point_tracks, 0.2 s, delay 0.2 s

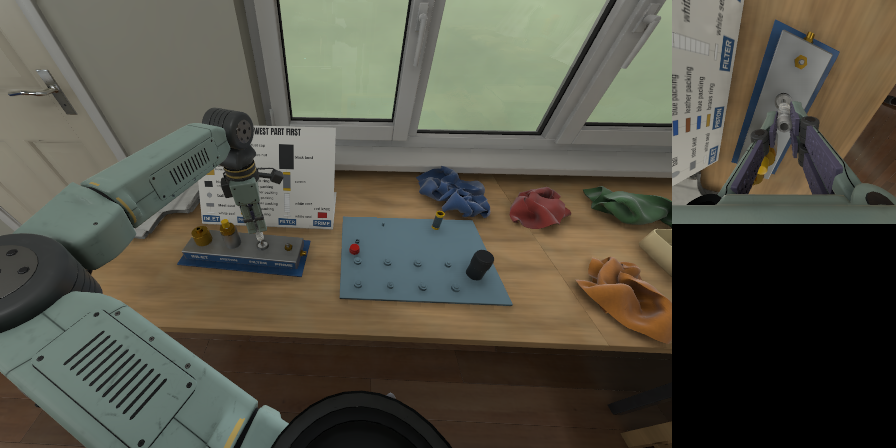R -202 -3 668, 0 72 69, 27 67 -70, 15. Base. Camera 1319, 0 -72 -69
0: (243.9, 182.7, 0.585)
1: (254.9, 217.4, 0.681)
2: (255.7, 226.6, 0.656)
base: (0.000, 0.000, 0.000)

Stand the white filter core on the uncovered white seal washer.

0: (244.4, 184.0, 0.589)
1: (255.4, 219.3, 0.682)
2: (256.0, 226.4, 0.663)
